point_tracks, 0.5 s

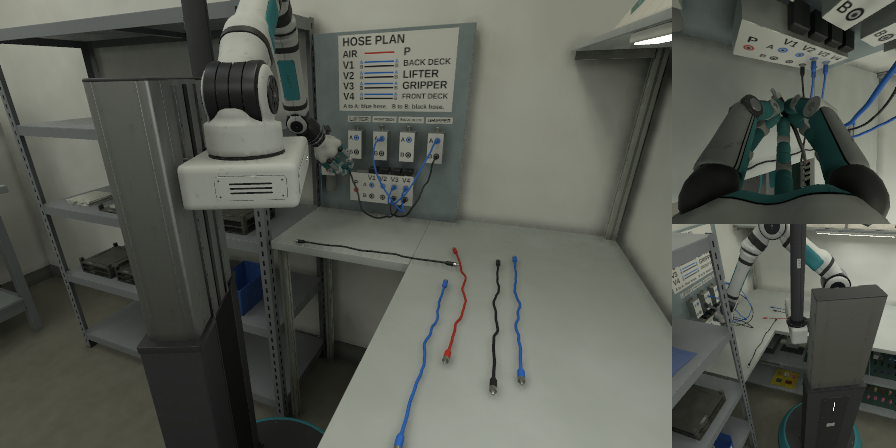R 37 -198 1306, 62 52 58, 40 42 -81, 11, tips 0 -13 147, 12 -4 147, 8 11 147, -8 10 147, -12 -4 147. Base. Camera 530, -2 -93 -37
0: (323.8, 145.5, 1.236)
1: (343.6, 166.0, 1.318)
2: (347.3, 168.6, 1.294)
3: (0.000, -0.013, 0.147)
4: (0.012, -0.004, 0.147)
5: (0.008, 0.011, 0.147)
6: (-0.008, 0.010, 0.147)
7: (-0.012, -0.004, 0.147)
base: (0.000, 0.000, 0.000)

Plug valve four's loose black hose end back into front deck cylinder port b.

0: (329.8, 140.4, 1.253)
1: (358.2, 154.1, 1.308)
2: (359.8, 155.7, 1.291)
3: (0.000, -0.013, 0.146)
5: (-0.002, 0.008, 0.143)
6: (0.003, 0.008, 0.143)
